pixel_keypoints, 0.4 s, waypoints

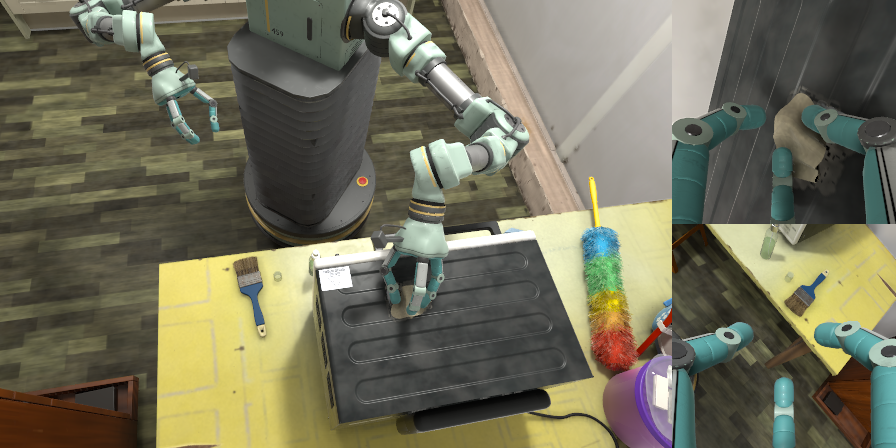R -311 -206 991, 44 84 32, -81 52 -27, 55, tips 0 -36 147, 31 18 147, -31 18 147. L 130 135 766, -13 96 23, -85 -23 47, 36, tips 0 25 147, 22 -13 147, -24 -16 147. Camera 1068, 6 -46 -89

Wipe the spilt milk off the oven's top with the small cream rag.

R335291500379352501348377499i500500500m500500500 L570508510544596511575612509i500500500m494504501
